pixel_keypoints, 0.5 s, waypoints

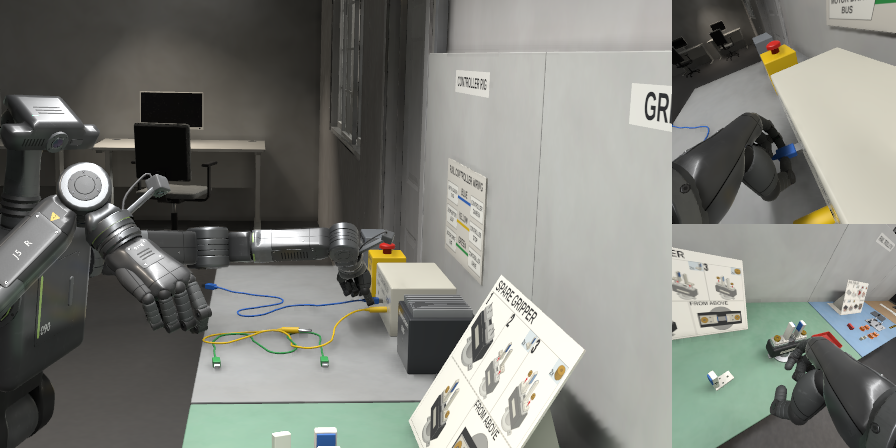R -197 143 1242, 22 91 35, 74 8 -67, 14, tips 17 26 106, 17 68 108, 6 43 75, -10 40 66, -21 39 60. L 83 193 2282, 31 92 24, 8 22 -97, 4, tips 18 -33 106, 18 -60 109, 6 -45 63, -10 -43 56, -22 -42 51. Base. Camera 1484, 2 -98 -17

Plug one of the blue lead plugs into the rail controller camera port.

R323538500340658501359665499t500500500i500500500m500500500r500500500l500500499 L521551499537621500536617497t502482490i504520488m500500500r500500500l500500500 B500500500
